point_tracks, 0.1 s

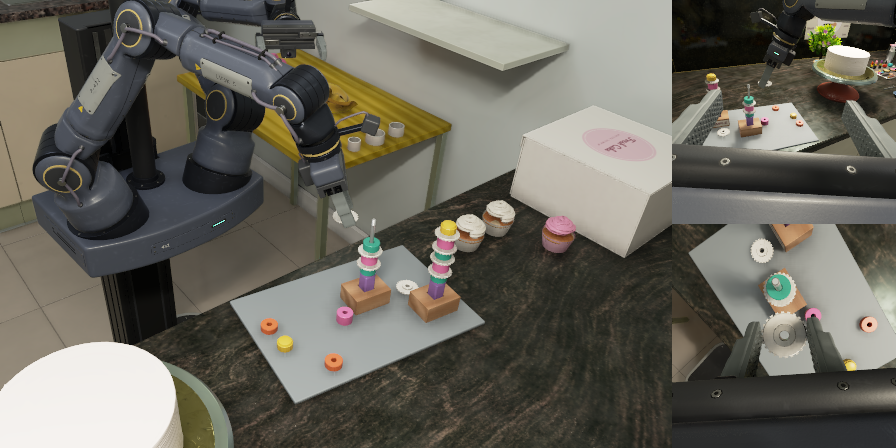R 18 -22 1040, 32 76 56, 6 58 -82, 41. L -86 -344 1246, 17 63 -76, -98 6 -17, 110. Camera 786, 6 -82 -57
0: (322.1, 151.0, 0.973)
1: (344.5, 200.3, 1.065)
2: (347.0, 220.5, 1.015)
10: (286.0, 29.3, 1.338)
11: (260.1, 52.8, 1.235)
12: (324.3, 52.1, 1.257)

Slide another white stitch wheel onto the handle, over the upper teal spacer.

0: (345.0, 144.3, 0.977)
1: (367.5, 196.5, 1.062)
2: (368.2, 213.1, 1.020)
10: (286.3, 29.4, 1.338)
11: (260.3, 52.9, 1.235)
12: (324.6, 52.2, 1.257)
